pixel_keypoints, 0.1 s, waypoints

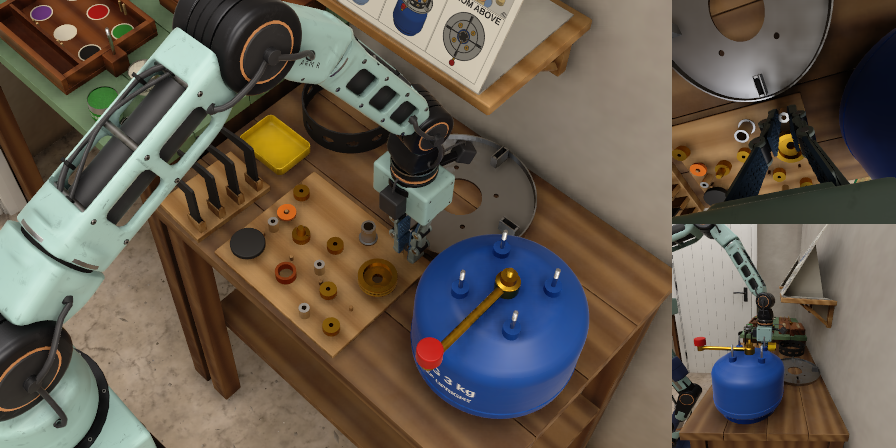R 107 30 1392, 2 57 82, 71 57 -41, 15. Camera 1214, -2 -57 -82

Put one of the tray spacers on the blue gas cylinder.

R576432475567502475577515479
